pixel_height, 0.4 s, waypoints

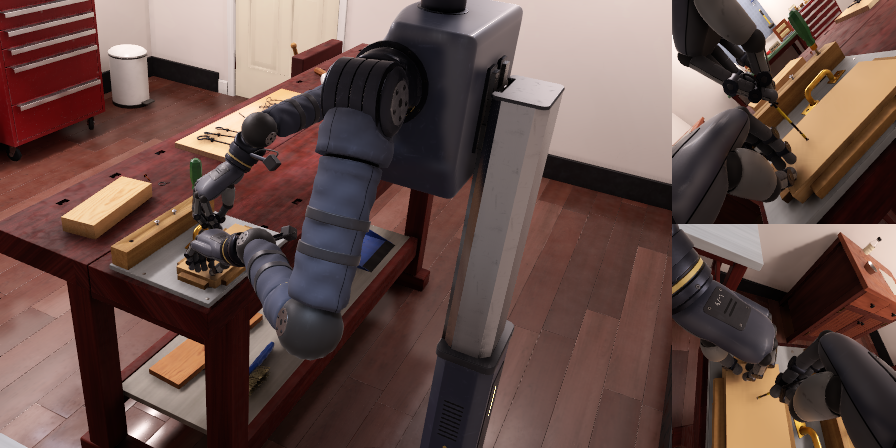R -197 739 1244, 1 100 0, -86 1 -50, 0, tips 11 48 121, 20 43 122, 2 54 124, -12 51 119, -28 50 109. L -201 811 1198, -26 92 28, 63 38 -68, 2, tips 14 -39 124, 21 -55 126, 4 -55 125, -12 -56 122, -28 -58 109. Base. Camera 848, 4 50 87, 100 -7 0

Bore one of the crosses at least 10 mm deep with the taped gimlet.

R208226111501601502500t512530481i499485491m503489494r500500500l500500500 L211270029499500499516t501516503i500500500m500500500 B500500500
